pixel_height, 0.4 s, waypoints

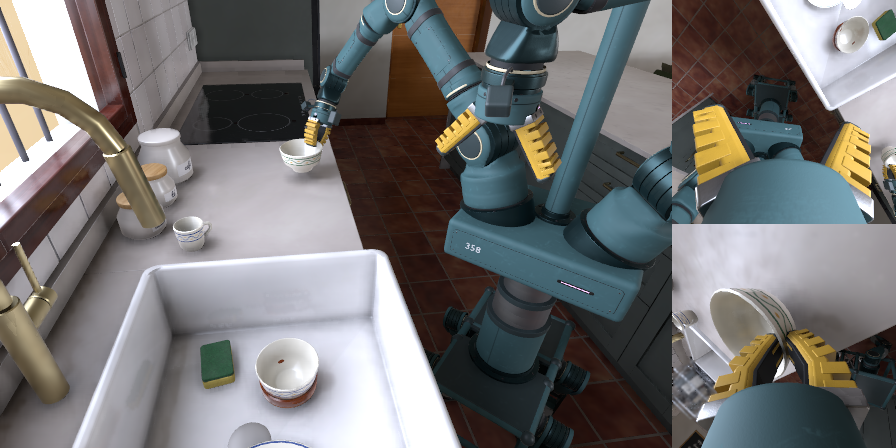R -63 480 1170, -31 86 -41, 53 51 68, 3. L 202 222 476, 0 100 0, -79 0 61, 87. Camera 760, 1 55 83, 100 -1 0

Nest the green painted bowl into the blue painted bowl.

R311154309499501501497 L491163538500500500501
